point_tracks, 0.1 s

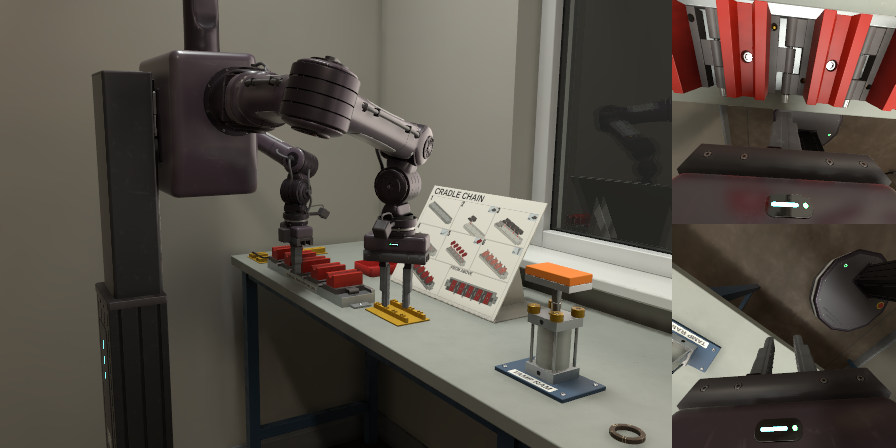R 108 136 1140, 0 98 17, -95 -5 30, 26. L -106 120 1686, -1 99 17, 48 15 -86, 0. Base. Camera 471, 0 -98 -17
0: (396.0, 233.3, 1.119)
1: (407.5, 299.8, 1.133)
2: (382.3, 297.5, 1.147)
10: (295.1, 223.6, 1.666)
11: (296.9, 268.7, 1.678)
12: (293.7, 267.1, 1.695)
base: (0.000, 0.000, 0.000)

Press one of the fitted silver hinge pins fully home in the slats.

0: (396.1, 233.3, 1.119)
1: (407.6, 299.8, 1.133)
2: (382.4, 297.6, 1.147)
10: (295.3, 225.6, 1.667)
11: (297.1, 270.7, 1.679)
12: (293.9, 269.1, 1.696)
